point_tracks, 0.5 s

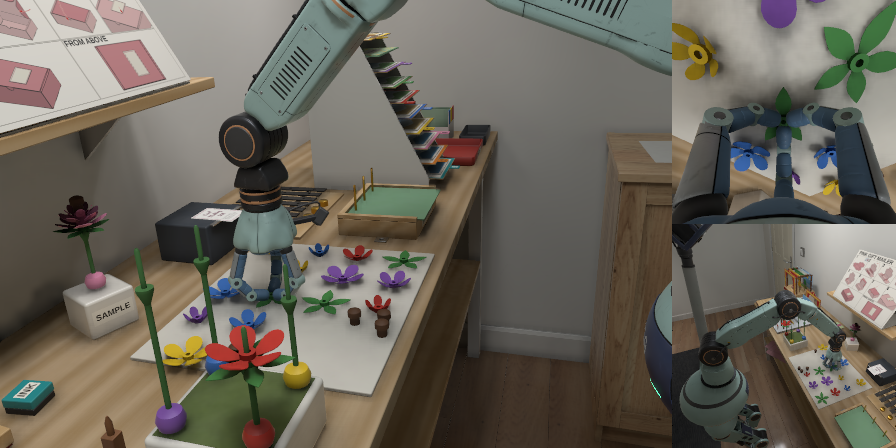R -97 112 926, 6 93 36, -11 37 -92, 9, tips 0 -13 132, 10 6 132, -11 6 133. Base. Camera 1236, -7 -93 -36
0: (263.3, 223.6, 0.883)
1: (273.7, 291.7, 0.940)
2: (269.8, 300.8, 0.913)
3: (0.000, -0.013, 0.132)
4: (0.010, 0.006, 0.132)
5: (-0.011, 0.006, 0.133)
base: (0.000, 0.000, 0.000)

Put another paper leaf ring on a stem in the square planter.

0: (262.2, 214.4, 0.877)
1: (272.1, 284.7, 0.930)
2: (269.4, 290.9, 0.912)
3: (0.000, -0.010, 0.131)
4: (0.007, 0.005, 0.131)
5: (-0.007, 0.004, 0.130)
